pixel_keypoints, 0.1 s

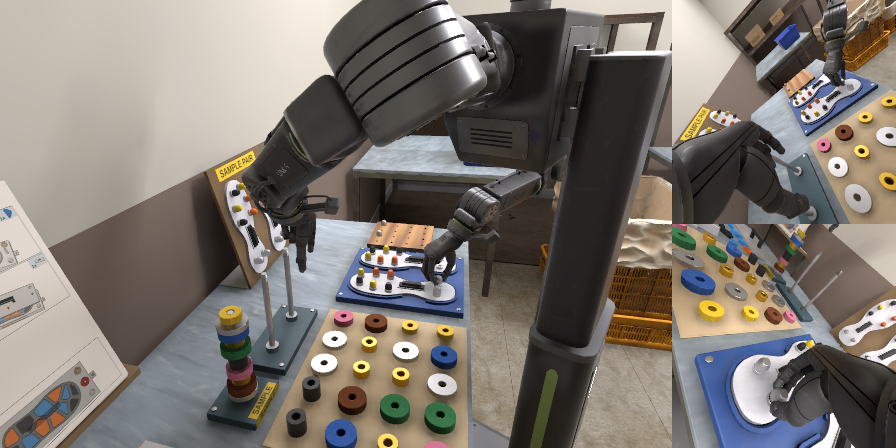R 250 134 991, 4 92 39, -98 11 -17, 12, tips 10 25 104, 19 49 105, 6 50 105, -9 37 47, -18 35 42. L -51 56 713, 4 92 40, -14 40 -91, 38, tips 13 -5 104, 12 -73 105, 5 -36 63, -9 -33 55, -18 -33 50. Base. Camera 572, -3 -92 -40

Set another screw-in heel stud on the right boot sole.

R605515500606581496598580506t506516495i500495498m499495498r500500500l500500500 L465450499466557502473537496t500501500i500499500m500500500r500500500l500500500
